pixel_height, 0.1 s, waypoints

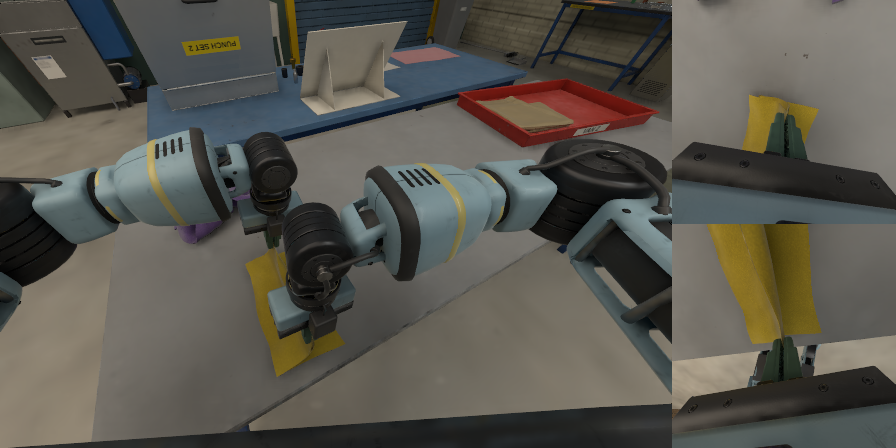R -43 417 131, -10 99 -14, 88 15 45, 3. L -139 417 322, -18 98 3, 89 15 43, 3. Base. Head -3 48. Camera 487, 0 75 67, 100 0 0

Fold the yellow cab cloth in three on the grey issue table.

R309333070501500499501 L270241070500500500501 E497500
